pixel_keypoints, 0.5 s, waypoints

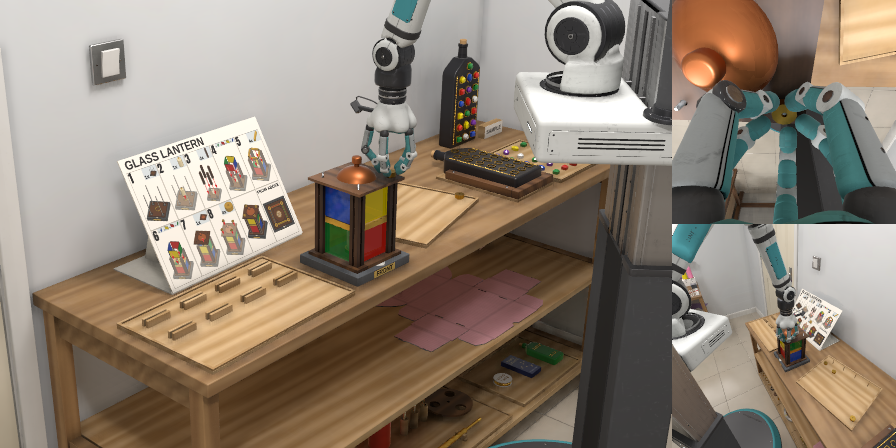R 118 -124 2226, -1 92 39, 100 3 -6, 25, tips 0 -21 145, 17 -9 145, 12 16 145, -8 19 145, -21 -6 146. Base. Camera 988, 1 -92 -39

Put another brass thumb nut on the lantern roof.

R554335500541413500565414500t500498501i505501502m503504502r495501502l499499501 B500500500
